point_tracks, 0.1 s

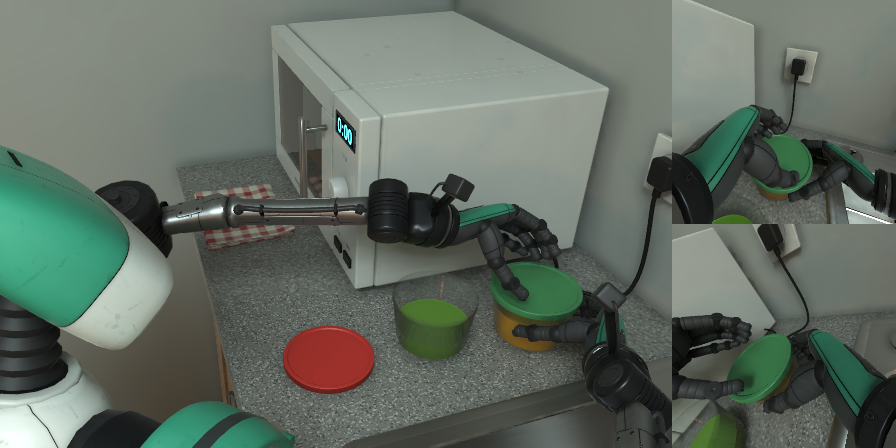R 289 127 874, -51 -4 86, 83 -29 48, 88, tips 15 -5 124, 21 99 125, 4 98 125, -12 94 122, -28 96 107. L 264 58 849, 68 73 7, -59 60 -54, 68, tips 10 -4 124, 21 -87 125, 4 -87 125, -13 -88 122, -27 -90 109. Camera 603, 1 -85 -52
0: (628.1, 332.9, 0.771)
1: (520.7, 331.3, 0.848)
2: (574.5, 302.8, 0.900)
3: (0.015, -0.005, 0.124)
4: (0.021, 0.099, 0.125)
5: (0.004, 0.098, 0.125)
6: (-0.012, 0.094, 0.122)
7: (-0.028, 0.096, 0.107)
10: (475.2, 200.7, 0.840)
11: (521.5, 289.4, 0.825)
12: (549.7, 246.5, 0.872)
13: (0.010, -0.004, 0.124)
14: (0.021, -0.087, 0.125)
15: (0.004, -0.087, 0.125)
16: (-0.013, -0.088, 0.122)
17: (-0.027, -0.090, 0.109)

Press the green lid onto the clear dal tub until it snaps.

0: (631.9, 332.3, 0.772)
1: (528.6, 328.4, 0.853)
2: (574.3, 304.2, 0.897)
3: (0.015, 0.001, 0.125)
4: (0.021, 0.097, 0.126)
6: (-0.013, 0.093, 0.122)
7: (-0.028, 0.095, 0.108)
10: (475.1, 201.0, 0.841)
11: (521.8, 289.1, 0.826)
12: (549.3, 247.3, 0.873)
13: (0.014, -0.006, 0.124)
14: (0.021, -0.086, 0.125)
17: (-0.028, -0.089, 0.109)
